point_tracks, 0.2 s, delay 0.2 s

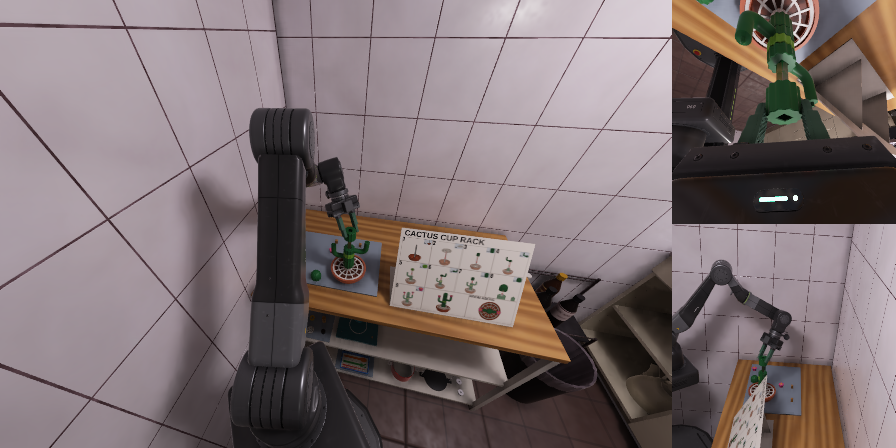R 51 27 805, 29 93 21, 83 -36 43, 41. Camera 1542, 0 -76 -65
0: (339.6, 198.6, 0.780)
1: (342.3, 233.7, 0.792)
2: (355.8, 227.4, 0.818)

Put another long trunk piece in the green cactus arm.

0: (339.3, 205.9, 0.800)
1: (346.3, 237.9, 0.821)
2: (350.9, 235.7, 0.830)
